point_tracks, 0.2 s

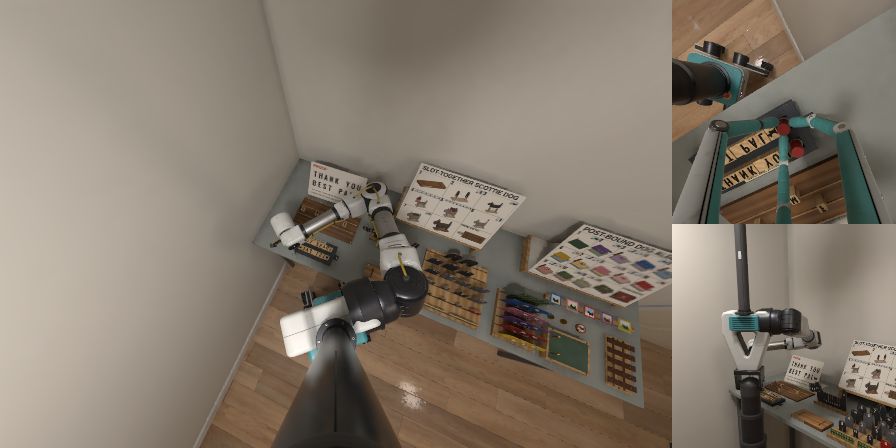R -202 106 1142, 0 36 93, -13 -93 36, 20, tips 0 -15 197, 12 8 198, -17 9 199. Base. Camera 1144, 0 -36 -93
0: (290.3, 236.9, 1.030)
1: (295.0, 248.0, 1.135)
2: (294.5, 240.4, 1.149)
3: (0.000, -0.015, 0.197)
4: (0.012, 0.008, 0.198)
5: (-0.017, 0.009, 0.199)
base: (0.000, 0.000, 0.000)

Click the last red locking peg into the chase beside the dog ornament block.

0: (289.4, 234.4, 1.003)
1: (294.4, 247.7, 1.104)
2: (293.7, 236.5, 1.125)
3: (0.000, -0.028, 0.199)
4: (0.024, 0.015, 0.199)
5: (-0.026, 0.015, 0.199)
